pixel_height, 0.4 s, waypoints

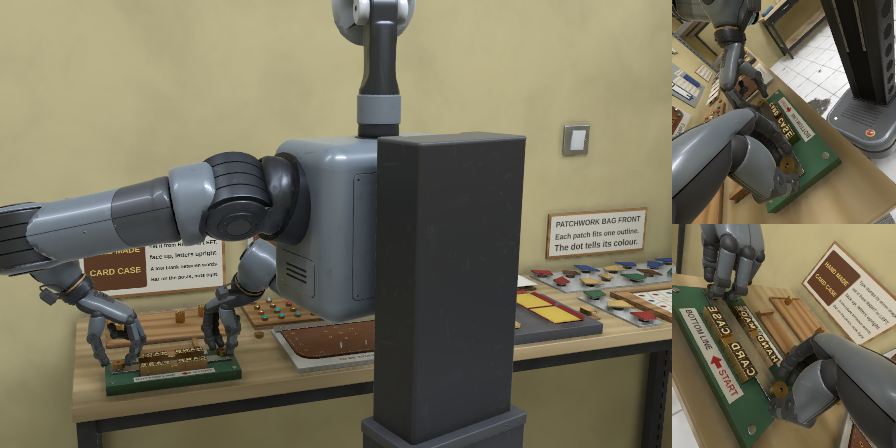R -224 529 1336, -2 100 2, -70 -3 72, 27, tips 17 25 123, 25 69 124, 6 69 124, -13 40 65. L -415 529 1273, 1 100 0, -97 1 -25, 27, tips 17 -25 123, 25 -68 125, 6 -69 125, -13 -40 65. Base. Camera 578, 0 21 98, 100 0 0

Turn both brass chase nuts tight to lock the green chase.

R223345049499407500501t500500500i500500500m500500500r500500502 L117357049502408500500t500501500i500500500m500501500r500500502 B500500500
